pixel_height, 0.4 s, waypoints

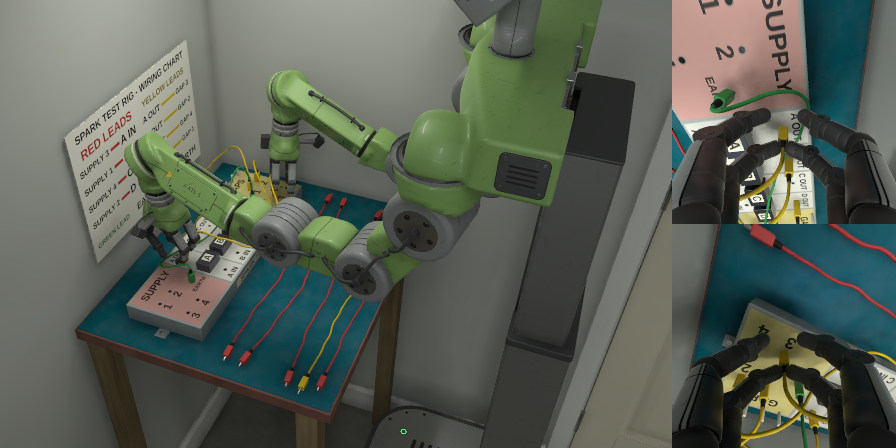R -112 1019 1361, -9 100 -1, 12 0 -99, 26, tips 18 -21 147, 18 21 147, -18 9 142, -18 -9 143. L -319 1019 1124, 5 100 7, -86 1 51, 26, tips 18 21 146, 18 -21 147, -18 -9 142, -18 8 142. Base. Camera 1092, 1 64 77, 100 -2 0

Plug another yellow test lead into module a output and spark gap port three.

R281185068499500502501t500501500i500500500m500486493r500513494 L176252068501500499499t500500500i500500500m500514493r500487494 B500500500
